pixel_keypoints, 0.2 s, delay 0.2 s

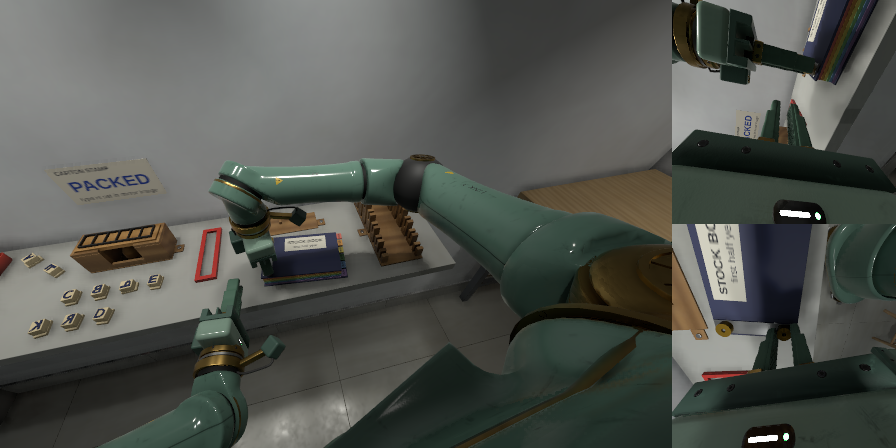R -152 89 548, -1 70 72, 40 66 -64, 19. L -193 124 481, -15 -64 76, 2 76 65, 12. Base. Head -33 46. Camera 514, 0 -70 -72

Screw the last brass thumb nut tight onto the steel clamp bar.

R417504500431554490429566510 L387691500401602500396587500 B500500500
